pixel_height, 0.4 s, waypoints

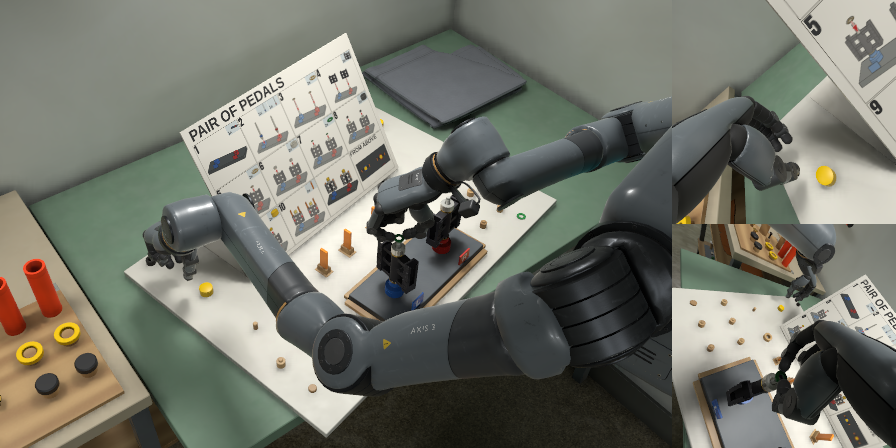R 103 883 856, 1 100 5, -99 1 12, 4, tips 17 30 108, 25 57 109, 6 45 65, -13 42 58. L -266 974 873, 0 100 0, 64 0 -77, 26, tips 17 -25 124, 25 -68 125, 6 -67 124, -13 -40 67. Base. Camera 1045, 0 71 71, 100 0 0

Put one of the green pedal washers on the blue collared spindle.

R396242149500500500496t501505498i500495497m500500500r500500500 L180265071t500500500i500499499m500500500r500500500 B500500500
